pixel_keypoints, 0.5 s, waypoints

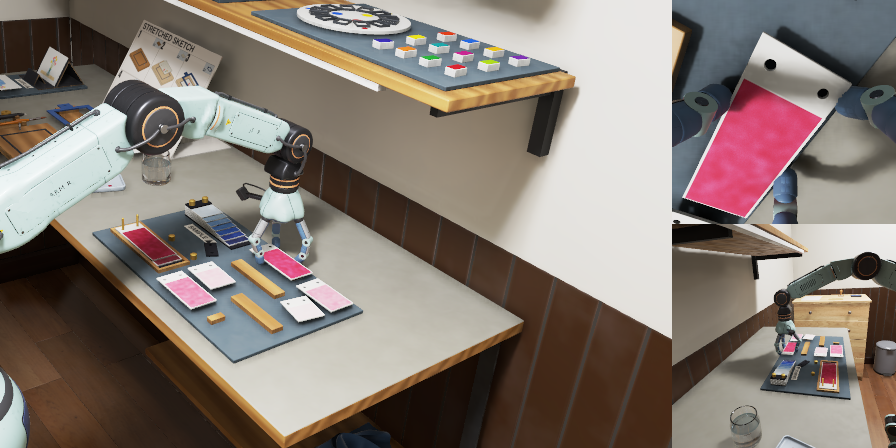R -122 60 1673, -11 89 44, 76 -21 62, 72, tips 0 -44 147, 37 23 147, -38 23 147. Base. Camera 833, 10 -89 -44

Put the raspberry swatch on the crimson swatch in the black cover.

R427432492408517495438505490t500511498i497493499m503493499 B500500500
